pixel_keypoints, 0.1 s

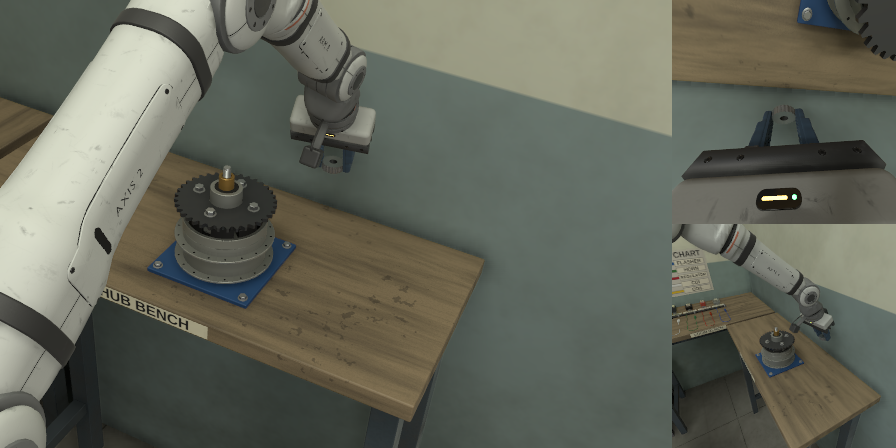R -4 -95 1224, 0 45 89, -97 -20 11, 32. Camera 1581, 11 -80 -59

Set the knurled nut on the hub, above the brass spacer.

R485299460496375466465370461
